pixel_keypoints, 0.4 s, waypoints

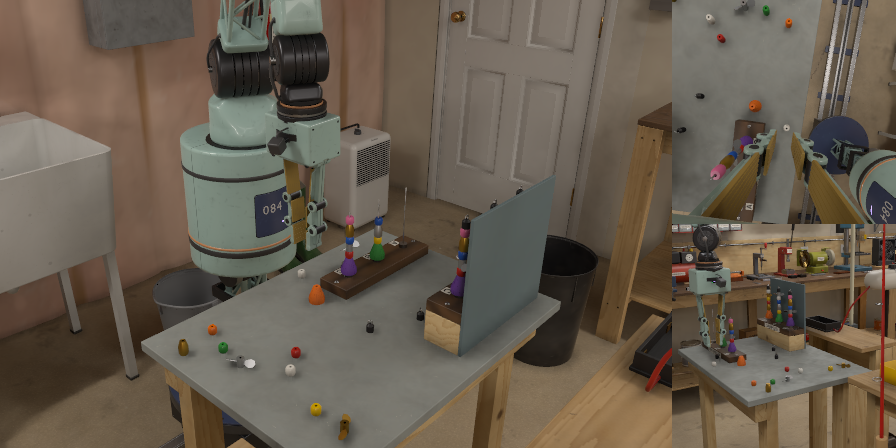R -59 18 1321, 1 90 44, -73 -30 62, 30. Camera 682, 1 -90 -43

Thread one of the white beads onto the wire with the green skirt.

R464479524474567522456555522
